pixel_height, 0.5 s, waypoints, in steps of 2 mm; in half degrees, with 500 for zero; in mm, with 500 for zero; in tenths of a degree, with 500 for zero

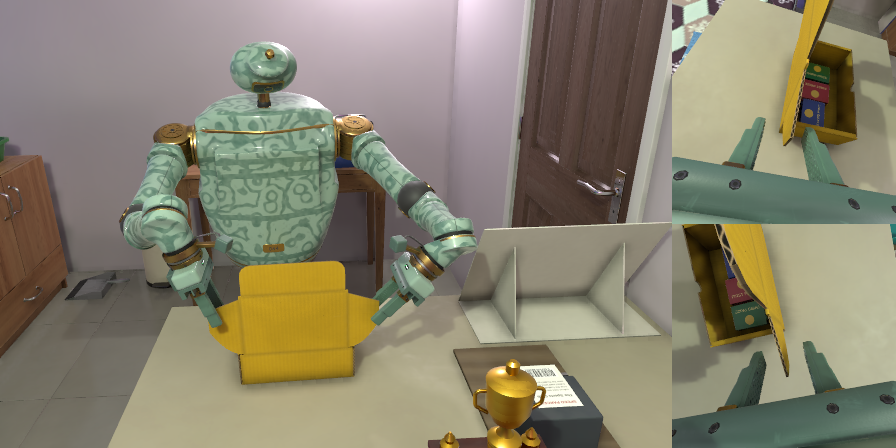R -240 534 901, 34 94 3, 8 0 -100, 44. L 69 550 925, -70 71 -6, -9 0 100, 44. Base. Camera 1490, -1 37 93, 100 2 0

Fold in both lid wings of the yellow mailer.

R216314476500500500460 L374311468500500500460 B500500500
